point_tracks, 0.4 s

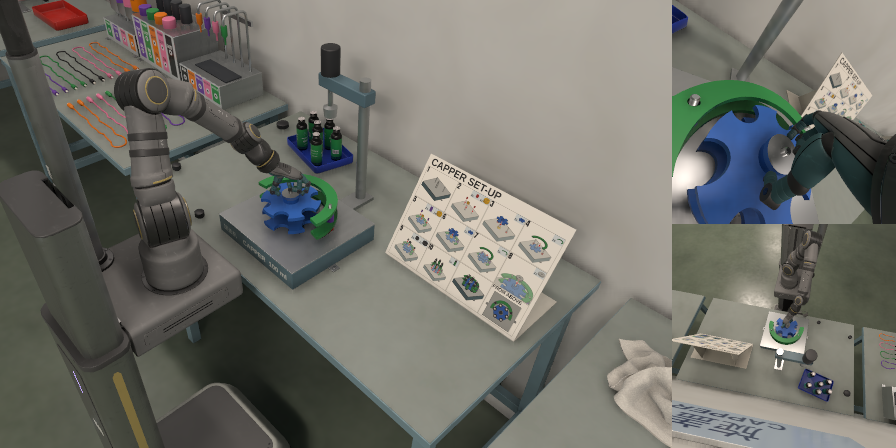R -123 -77 1568, -1 78 63, 100 -2 4, 35, tips 14 7 93, 13 71 93, 5 37 57. Base. Camera 1082, 1 -77 -63
0: (288.0, 156.8, 1.492)
1: (279.6, 194.6, 1.566)
2: (299.9, 194.2, 1.569)
3: (0.014, 0.007, 0.093)
4: (0.013, 0.071, 0.093)
5: (0.005, 0.037, 0.057)
base: (0.000, 0.000, 0.000)

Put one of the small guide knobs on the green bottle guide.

0: (287.7, 147.9, 1.475)
1: (279.4, 186.6, 1.549)
2: (299.7, 186.2, 1.551)
3: (0.013, 0.007, 0.093)
5: (0.005, 0.036, 0.062)
